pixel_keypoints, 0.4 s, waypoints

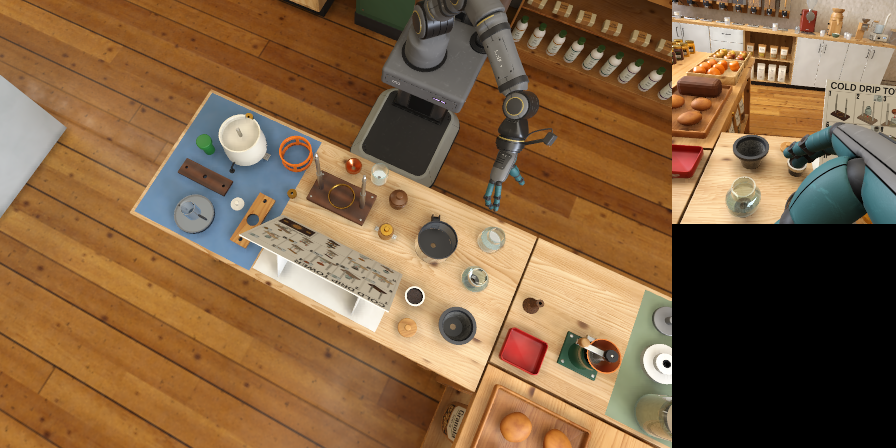R 427 -74 1098, 43 65 63, -75 64 -15, 81, tips 13 -10 103, 18 89 104, 3 90 105. Base. Camera 1346, -3 -28 -96

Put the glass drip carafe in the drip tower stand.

R666402503688436504661474502 B500500500
